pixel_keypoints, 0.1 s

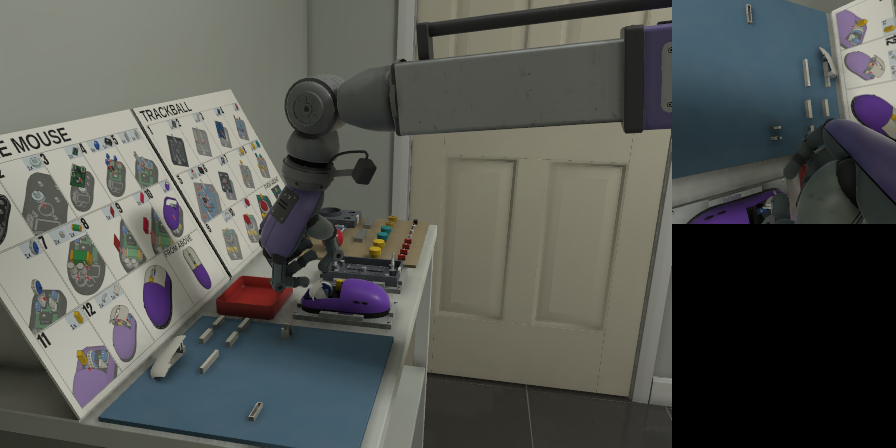R -26 72 815, 36 70 62, -78 59 -20, 4, tips 18 31 104, 18 64 105, 6 36 87, -9 31 79, -18 32 71. Base. Camera 371, 1 -96 -29

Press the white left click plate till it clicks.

R434483527487574511469593511t500497500i499504500m500500500r500500499l500500500 B500500500
